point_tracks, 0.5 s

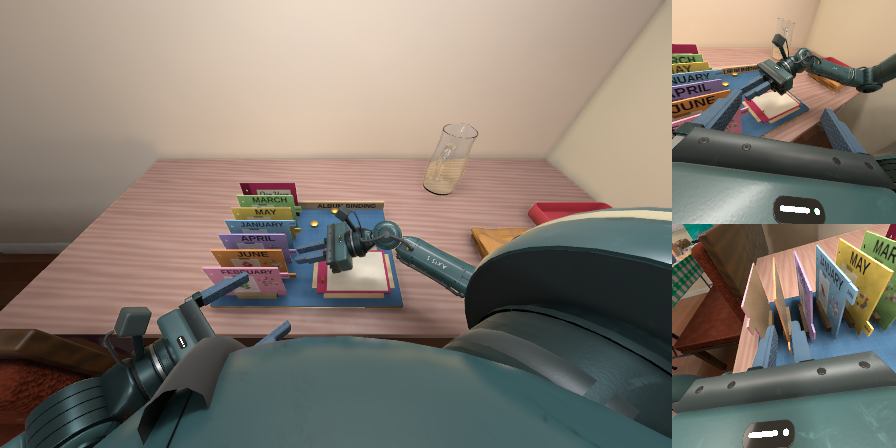R -83 74 544, -94 23 24, 0 -73 69, 20. L -122 127 360, 68 -37 63, 72 50 -49, 110. Base. Head -27 46. Camera 1332, 0 -69 -72
0: (348.0, 243.2, 0.515)
1: (299.9, 260.6, 0.530)
2: (301.6, 247.0, 0.557)
10: (174.6, 357.5, 0.285)
11: (283.6, 331.7, 0.329)
12: (238.8, 276.9, 0.392)
base: (0.000, 0.000, 0.000)
head: (-0.466, 0.811)

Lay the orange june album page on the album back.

0: (336.0, 246.7, 0.521)
1: (288.8, 263.7, 0.536)
2: (290.9, 250.2, 0.564)
head: (-0.465, 0.810)
